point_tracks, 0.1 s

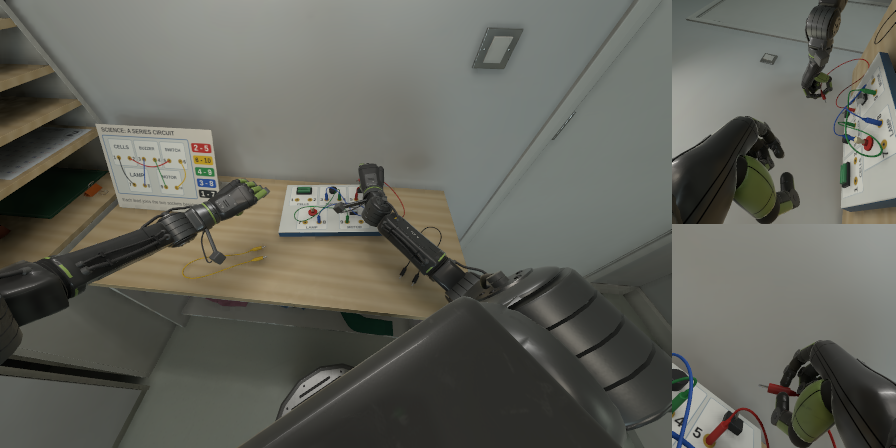R 100 -158 781, 9 -12 99, -10 -99 -11, 1, tips 18 35 106, 20 56 108, 6 45 63, -11 43 56, -22 42 51. L -221 -77 652, 22 -26 94, -81 49 32, 10, tips 18 -29 106, 18 -65 107, 7 -43 74, -10 -40 67, -21 -39 60. Base. Head -29 50. Camera 641, 0 -64 -77
0: (365.2, 174.3, 0.662)
1: (364.0, 180.6, 0.782)
2: (363.4, 174.5, 0.780)
3: (0.018, 0.035, 0.106)
4: (0.020, 0.056, 0.108)
5: (0.006, 0.045, 0.063)
6: (-0.011, 0.043, 0.056)
7: (-0.022, 0.042, 0.051)
10: (232.4, 204.0, 0.539)
11: (255.6, 199.1, 0.657)
12: (262.6, 193.6, 0.647)
13: (0.018, -0.029, 0.106)
14: (0.018, -0.065, 0.107)
15: (0.007, -0.043, 0.074)
16: (-0.010, -0.040, 0.067)
17: (-0.021, -0.039, 0.060)
base: (0.000, 0.000, 0.000)
head: (-0.512, 0.874)

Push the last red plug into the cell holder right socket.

0: (353.7, 174.9, 0.666)
1: (353.4, 179.2, 0.785)
2: (351.1, 173.9, 0.783)
3: (0.019, 0.042, 0.103)
4: (0.020, 0.049, 0.104)
5: (0.007, 0.045, 0.064)
10: (232.3, 204.0, 0.539)
11: (255.4, 199.1, 0.656)
12: (262.6, 193.6, 0.647)
14: (0.018, -0.065, 0.108)
head: (-0.511, 0.873)
